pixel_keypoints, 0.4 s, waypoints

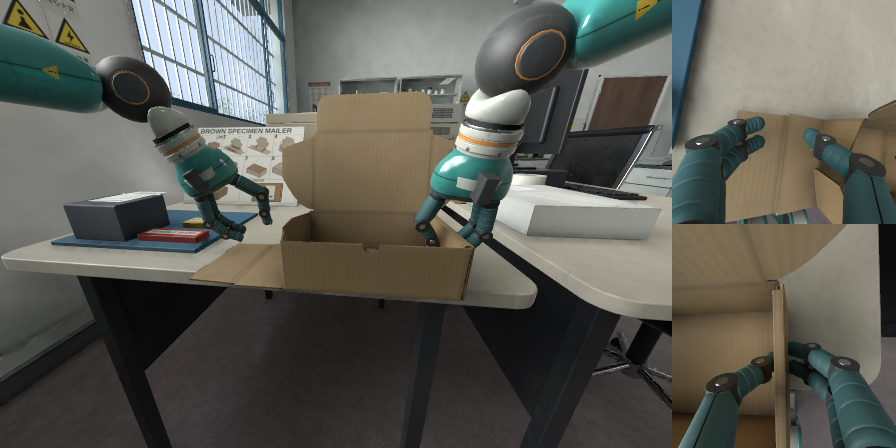R 166 33 347, -2 80 59, 99 9 -8, 3, tips 0 -11 145, 12 10 146, -12 10 146. L -157 1 416, 40 71 58, 91 -38 -15, 42, tips 0 30 145, 12 -29 147, -12 -29 147. Base. Head 7 18. Camera 185, 0 -95 -31

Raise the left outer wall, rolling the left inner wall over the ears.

R636422500598529499611531501t500526485i500482491m500482491 L403426461459500469432517467t500500500i500500500m500500500 B500500500 E500500
